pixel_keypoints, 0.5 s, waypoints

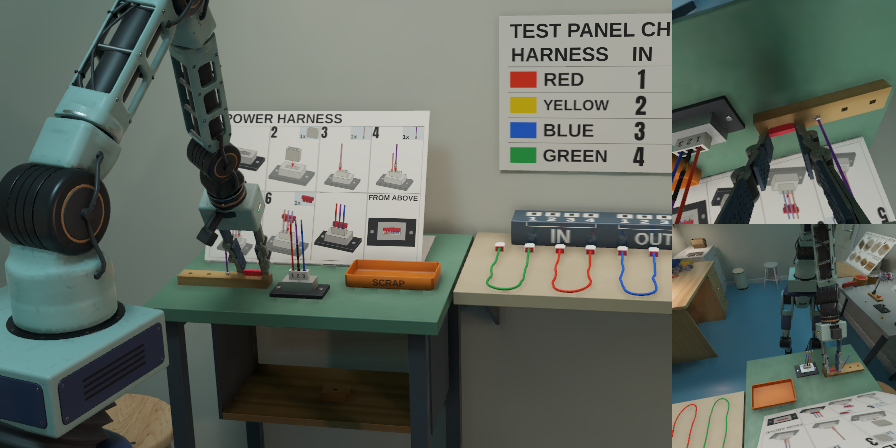R -151 67 2010, 16 63 76, -97 -4 24, 33. Base. Camera 699, -5 -95 -30

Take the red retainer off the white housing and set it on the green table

R400491500433555499398553501 B500500500
